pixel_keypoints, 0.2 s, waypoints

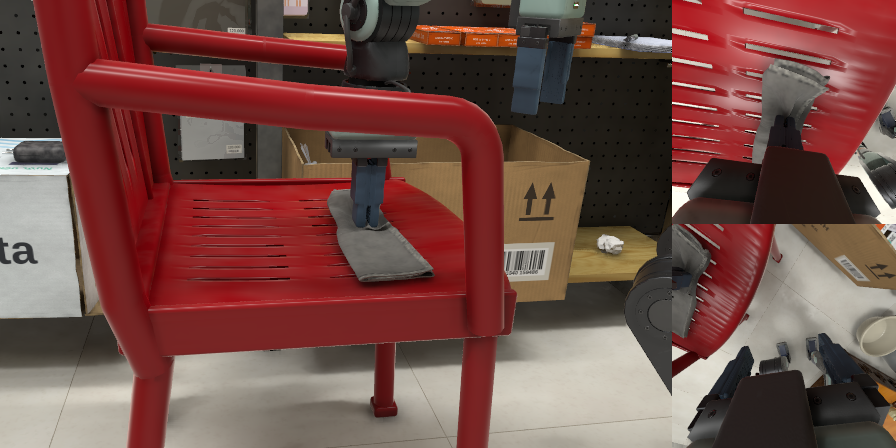R 247 -153 780, -4 94 35, 57 -26 78, 94. L 34 -11 747, -5 94 35, 98 -2 18, 3. Camera 660, 4 -94 -35

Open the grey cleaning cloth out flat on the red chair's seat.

R717155500 L535331501544485502512485499
